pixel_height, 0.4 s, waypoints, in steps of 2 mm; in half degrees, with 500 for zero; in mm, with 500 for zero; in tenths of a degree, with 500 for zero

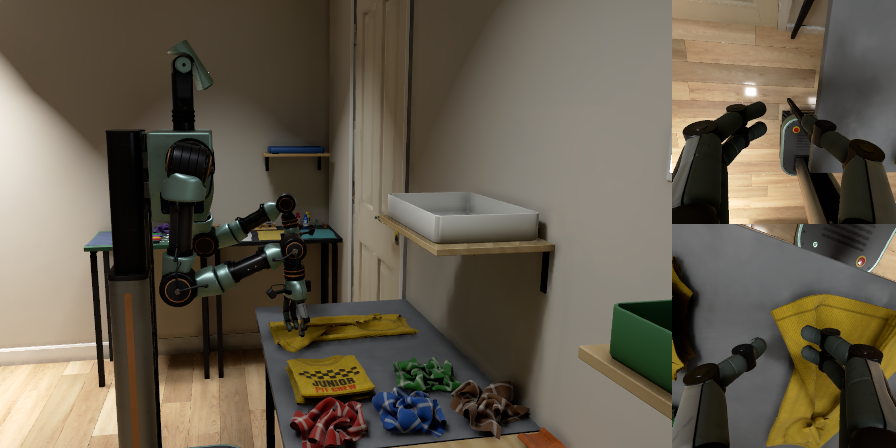R -105 587 1588, 4 100 5, -51 -2 86, 35, tips 0 -27 145, 12 25 147, -12 26 147. L -130 537 2077, 18 98 -3, 20 -7 -98, 35, tips 0 27 145, 12 -26 146, -12 -25 146. Base. Camera 1413, 0 18 98, 100 -1 0

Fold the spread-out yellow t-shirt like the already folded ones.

R295332406495483504482t500512497i500490498m500491498 L298266438500500500500t500500500i500500500m500500500 B500500500
